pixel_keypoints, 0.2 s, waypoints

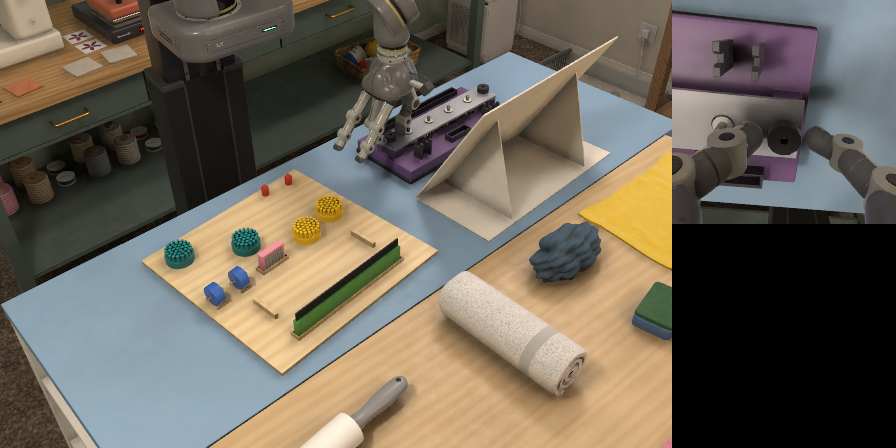R 118 -197 1584, 4 77 64, -72 46 -51, 33, tips 0 -30 176, 30 121 160, 0 27 179, -30 125 157. Base. Camera 1808, -4 -77 -64

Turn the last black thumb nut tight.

R554287500557353502550370499t500501500i500503497m500499500r500500500 B500500500
